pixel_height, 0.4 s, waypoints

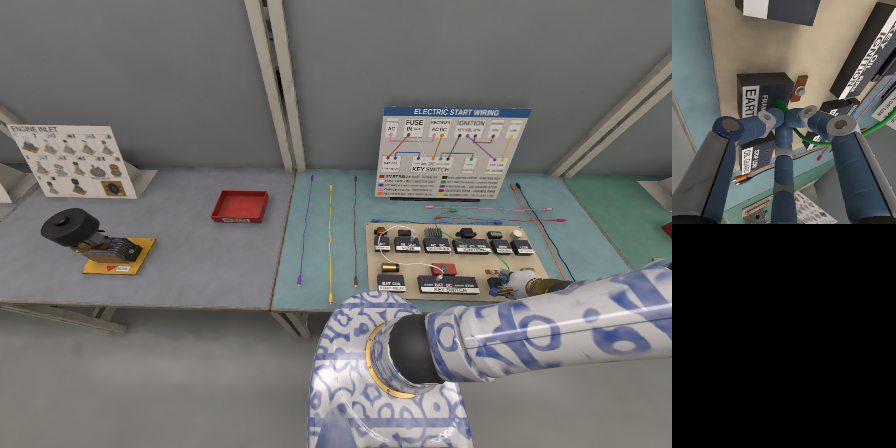R 551 699 265, 20 86 48, 32 -52 79, 1, tips 0 -8 146, 8 4 144, -7 4 144. Base. Head 0 55. Camera 769, 0 82 57, 100 0 0

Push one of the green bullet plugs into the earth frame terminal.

R507279077499499500499t500500500i490495494m510495494 B500500500
